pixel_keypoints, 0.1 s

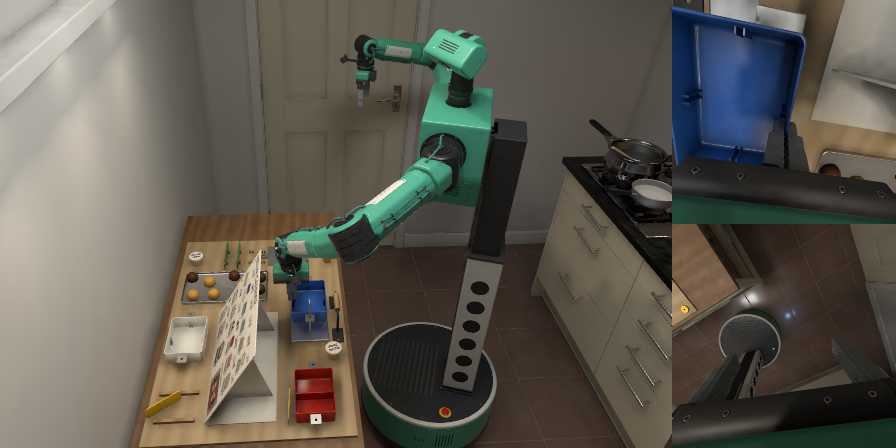R 111 -505 2213, -2 82 57, 25 -55 80, 110. L -142 232 1779, -2 82 58, -100 3 -7, 3. Base. Camera 1308, 2 -82 -57

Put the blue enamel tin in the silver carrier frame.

R528267500523320500530302500 L454572508454614508458614508
